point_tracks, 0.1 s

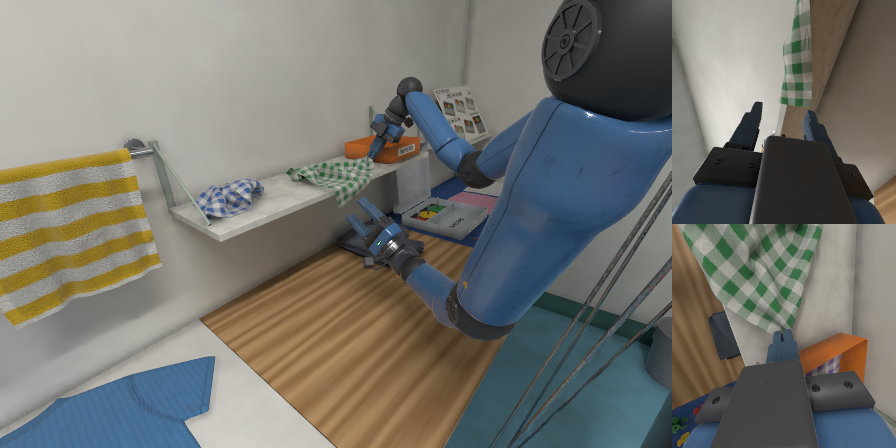R 122 -233 1054, -43 72 55, -67 -66 34, 2. L 60 -36 860, -64 -71 29, -37 61 70, 60. Base. Camera 1408, -6 -91 -41
0: (390.4, 121.0, 0.989)
1: (374.0, 155.1, 1.050)
2: (369.3, 151.3, 1.058)
10: (387.1, 242.1, 0.826)
11: (351.0, 219.0, 0.888)
12: (363.2, 200.3, 0.833)
base: (0.000, 0.000, 0.000)

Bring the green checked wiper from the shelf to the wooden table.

0: (390.4, 120.9, 0.988)
1: (373.8, 154.9, 1.050)
2: (369.4, 151.3, 1.057)
10: (387.0, 246.8, 0.832)
11: (351.1, 223.6, 0.894)
12: (363.3, 205.3, 0.839)
